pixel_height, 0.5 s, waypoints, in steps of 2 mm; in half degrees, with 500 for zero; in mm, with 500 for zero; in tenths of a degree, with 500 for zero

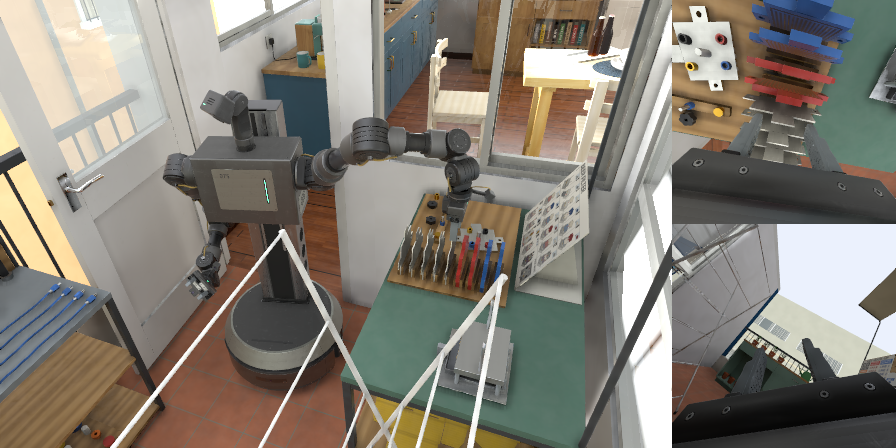R -574 1150 1208, 7 -55 -83, -61 -68 40, 50. L 309 896 1149, 0 100 0, -37 0 -93, 58. Base. Camera 1862, -4 59 80, 100 6 0

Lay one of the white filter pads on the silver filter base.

R194289356 L454240462500501500500 B500500500
